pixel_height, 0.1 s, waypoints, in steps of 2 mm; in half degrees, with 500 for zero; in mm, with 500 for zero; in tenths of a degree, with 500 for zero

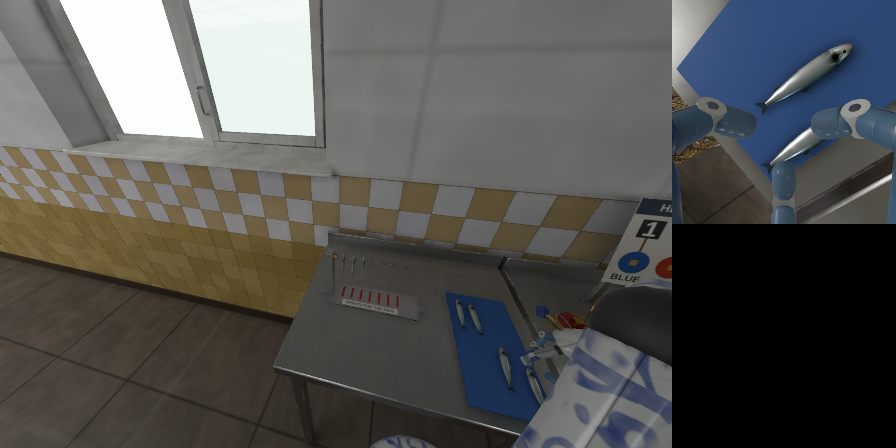R 504 607 282, -36 92 12, 93 36 7, 42, tips 0 -29 132, 25 15 132, -25 14 132. Base. Camera 1578, 0 54 84, 100 0 0

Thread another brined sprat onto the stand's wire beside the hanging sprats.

R549391468481533467501t500500500i500500500m500500500 B500500500
